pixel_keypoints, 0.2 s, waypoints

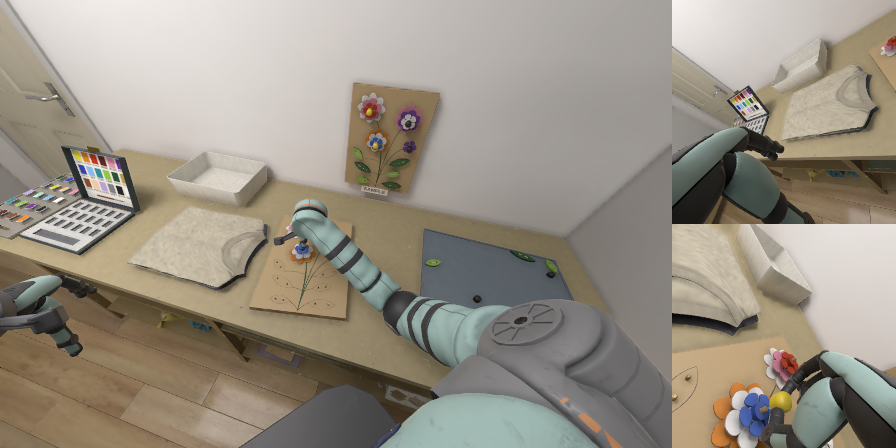R -104 52 688, -4 71 70, -28 -68 68, 8, tips 15 25 90, 15 52 92, 6 38 52. L -383 140 336, -5 71 70, 50 63 -60, 81, tips 13 10 103, 18 -89 104, 3 -90 105. Base. Head -30 40. Camera 606, 5 -71 -70

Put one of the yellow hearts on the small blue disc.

R463485518466531520465525511t501504498i501495498m500500500 L166570499239685499251597499 B500500500
